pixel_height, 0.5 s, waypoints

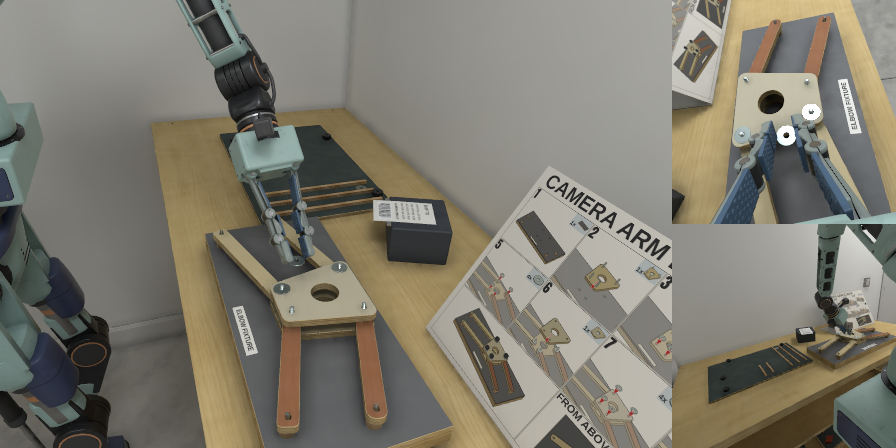R -41 427 607, 34 72 -60, -87 0 -49, 22. Base. Camera 541, 3 53 85, 100 -5 0

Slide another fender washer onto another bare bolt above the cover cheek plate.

R289282113499518500497 B500500500
